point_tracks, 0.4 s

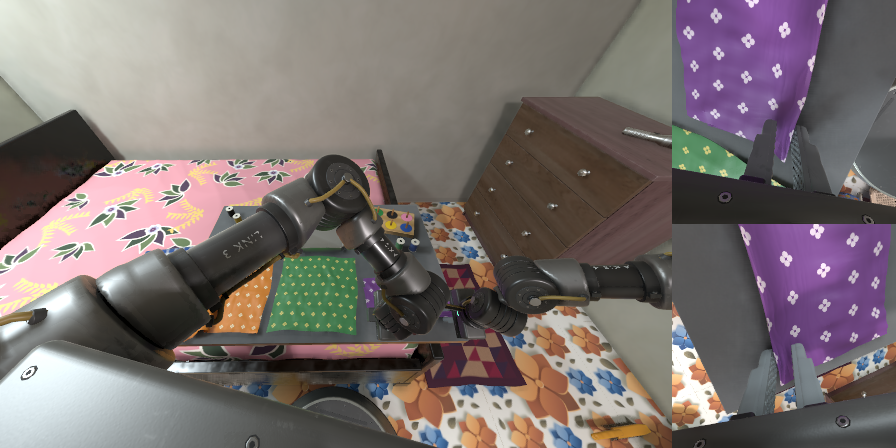R 315 256 635, -1 40 92, -1 -92 40, 16. L 121 258 633, -1 40 92, 1 92 -40, 16. Base. Head 12 47. Camera 1398, 0 -68 -73
0: (470.1, 311.7, 0.525)
1: (447.6, 320.3, 0.628)
2: (444.9, 306.5, 0.642)
10: (387.1, 313.3, 0.523)
11: (378.3, 321.4, 0.626)
12: (377.2, 307.5, 0.640)
base: (0.000, 0.000, 0.000)
head: (0.214, 0.818)

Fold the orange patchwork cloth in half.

0: (468.9, 304.5, 0.504)
1: (446.4, 316.7, 0.604)
2: (444.0, 299.9, 0.622)
10: (383.8, 300.9, 0.509)
11: (375.6, 313.8, 0.609)
12: (375.1, 297.2, 0.627)
